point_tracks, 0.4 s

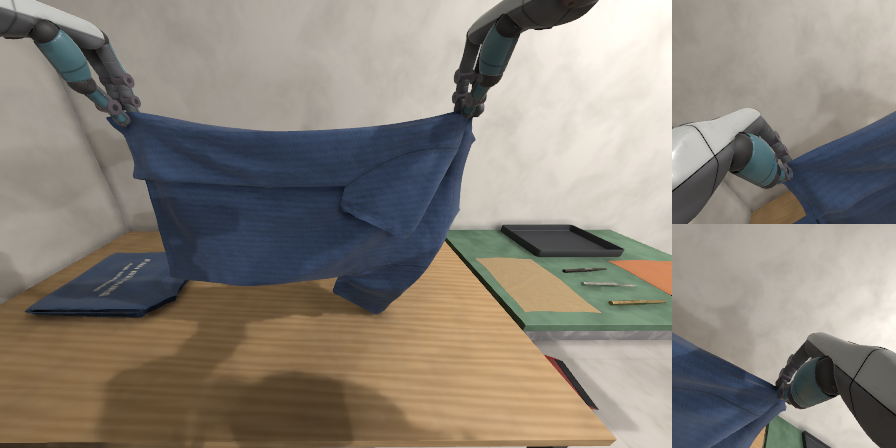R 233 -205 391, 6 61 79, -3 -79 62, 0, tips 22 58 152, 31 71 155, 6 55 151. L -374 -196 390, 0 61 79, -1 79 -61, 0, tips 21 -50 154, 29 -70 155, 5 -65 155. Base. Head 0 26. Camera 494, 0 -90 -44
0: (505.5, 12.1, 0.296)
1: (470.9, 108.0, 0.385)
2: (466.4, 102.7, 0.397)
3: (0.022, 0.058, 0.152)
4: (0.031, 0.071, 0.155)
5: (0.006, 0.055, 0.151)
10: (51.2, 18.5, 0.295)
11: (117.2, 113.1, 0.384)
12: (123.9, 107.6, 0.396)
13: (0.021, -0.050, 0.154)
14: (0.029, -0.070, 0.155)
15: (0.005, -0.065, 0.155)
base: (0.000, 0.000, 0.000)
head: (0.000, 0.454)

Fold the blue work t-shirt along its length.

0: (476.4, 42.9, 0.357)
1: (452.9, 120.2, 0.443)
2: (449.4, 115.5, 0.456)
3: (0.025, 0.083, 0.140)
4: (0.029, 0.051, 0.147)
5: (0.006, 0.051, 0.150)
10: (92.3, 55.6, 0.345)
11: (141.5, 132.4, 0.432)
12: (147.1, 127.1, 0.445)
13: (0.025, -0.082, 0.140)
14: (0.029, -0.049, 0.146)
15: (0.006, -0.053, 0.149)
